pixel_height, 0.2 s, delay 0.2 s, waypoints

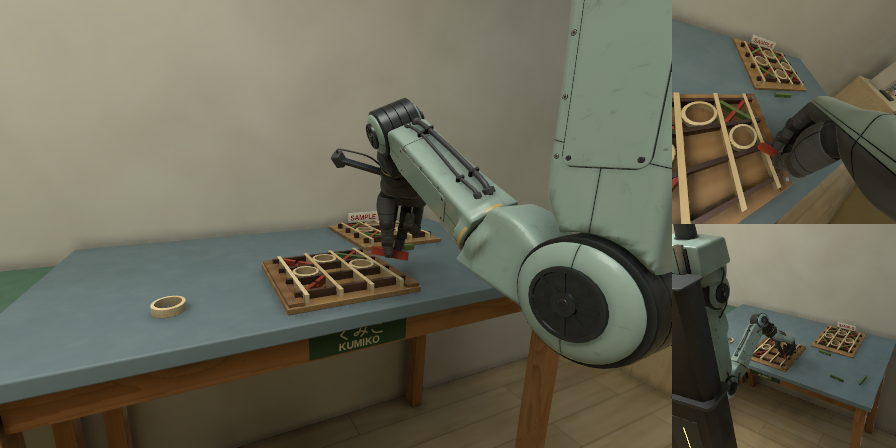R 114 197 664, -6 100 3, 45 0 89, 4, tips 20 43 149, 32 65 150, 8 67 149, -14 50 71. Base. Camera 278, 0 22 98, 100 0 0

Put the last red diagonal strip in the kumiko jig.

R375257059500503502496t500506498i498496498m500498499r500499501 B500500500
